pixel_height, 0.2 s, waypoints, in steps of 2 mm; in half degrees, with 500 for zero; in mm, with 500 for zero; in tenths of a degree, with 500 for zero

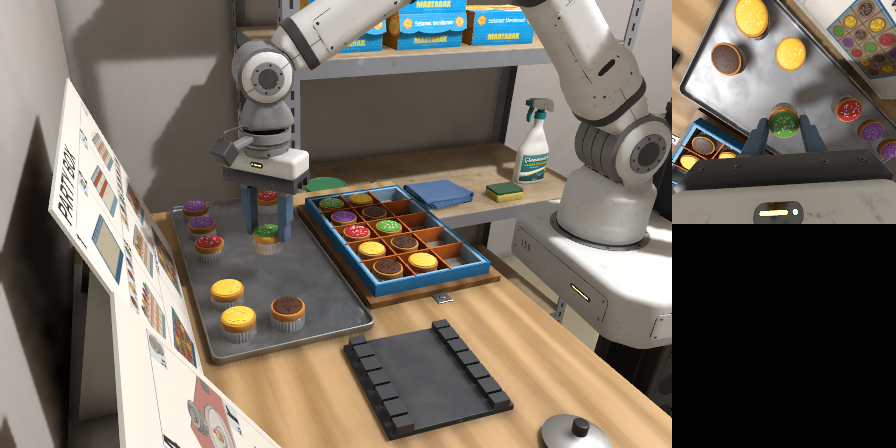R -89 384 717, 0 100 0, -92 0 40, 42. Base. Camera 1250, 1 46 89, 100 -2 0

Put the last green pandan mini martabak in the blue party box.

R306225434501500499499
